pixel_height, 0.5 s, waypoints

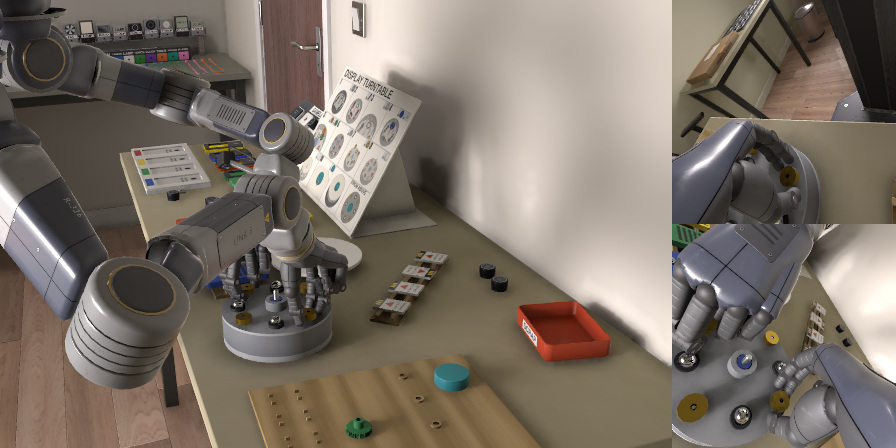R -53 532 1023, -1 100 0, 47 0 88, 27, tips 15 26 124, 23 69 125, 6 68 125, -10 40 65, -22 39 58. L -149 531 1110, 0 100 0, 47 0 88, 27, tips 15 -26 124, 23 -69 125, 6 -68 125, -10 -41 63, -22 -40 57. Base. Camera 596, -1 36 93, 100 2 0

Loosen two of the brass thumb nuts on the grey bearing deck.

R307310064499551500501t500500500i500500500m500500500r500500500l500500501 L246285064500550500501t500499500i500500500m500501500r500500502l501500503 B500500500
